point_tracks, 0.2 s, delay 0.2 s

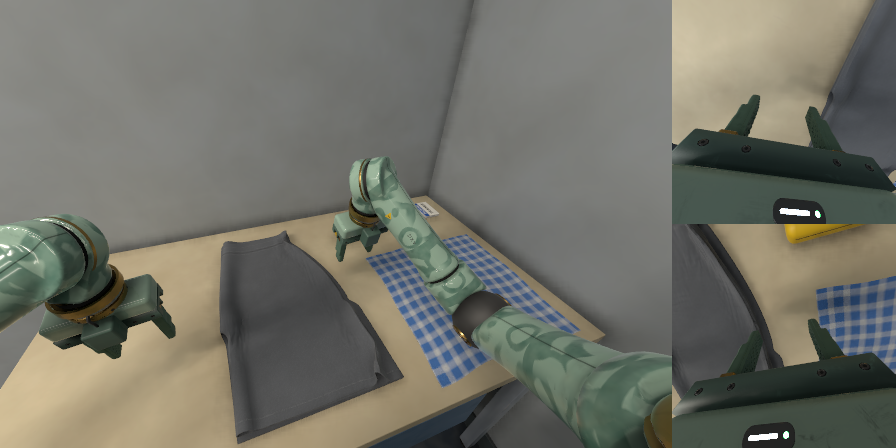R 43 62 595, -11 65 75, 90 -25 35, 65. L -307 183 406, -6 72 69, 90 -26 35, 65. Base. Head -26 35. Camera 1290, 0 -81 -58
0: (363.4, 214.8, 0.506)
1: (337.1, 255.1, 0.580)
2: (369.0, 244.6, 0.610)
10: (97.7, 299.0, 0.323)
11: (171.6, 327.5, 0.420)
12: (109.2, 349.7, 0.391)
base: (0.000, 0.000, 0.000)
head: (-0.450, 0.619)

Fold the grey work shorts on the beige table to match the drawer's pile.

0: (363.3, 214.8, 0.506)
1: (337.0, 255.1, 0.581)
2: (369.0, 244.6, 0.611)
10: (97.8, 298.9, 0.324)
11: (171.7, 327.4, 0.421)
12: (109.4, 349.6, 0.391)
base: (0.011, 0.080, -0.101)
